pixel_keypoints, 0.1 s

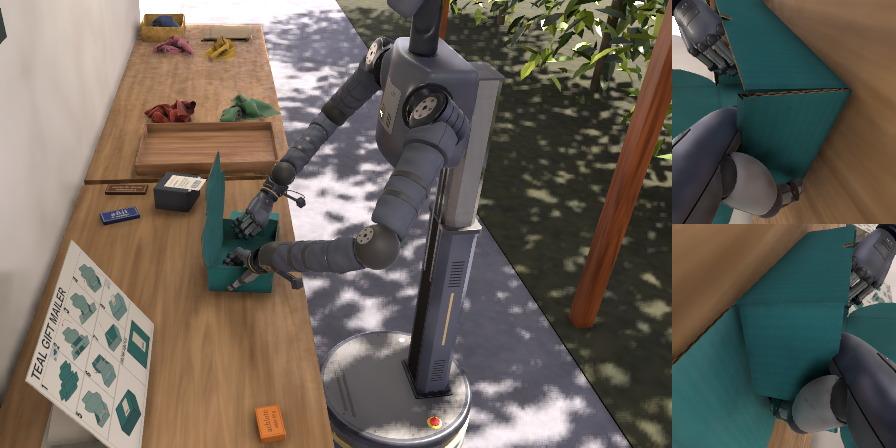R -280 33 1889, -73 61 31, 9 53 -84, 0, tips 14 38 124, 21 51 124, 4 52 124, -13 51 121, -27 51 109. L -275 156 1676, -71 61 35, -1 49 -87, 17, tips 15 -31 124, 21 -62 125, 4 -63 126, -13 -63 122, -28 -65 109. Base. Camera 1062, 5 -85 -53

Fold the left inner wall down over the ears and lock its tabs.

R433484506406517506406523506t503514496i500497499m500498500r501498499l500499500 L426543498395590498397575501t500500500i500500500m500500500r500500500l500500500
